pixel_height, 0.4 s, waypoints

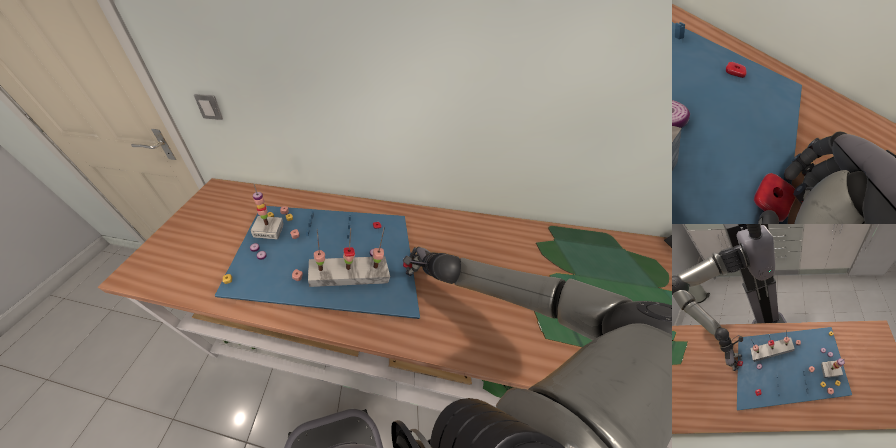R 236 621 420, -35 93 14, 37 0 93, 20, tips 14 16 90, 14 62 91, 6 36 62, -8 34 55. Base. Camera 636, 0 72 70, 100 0 0

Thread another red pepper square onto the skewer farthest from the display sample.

R405264010500500500495t500501500i500496500m500500500r500500500 B500500500
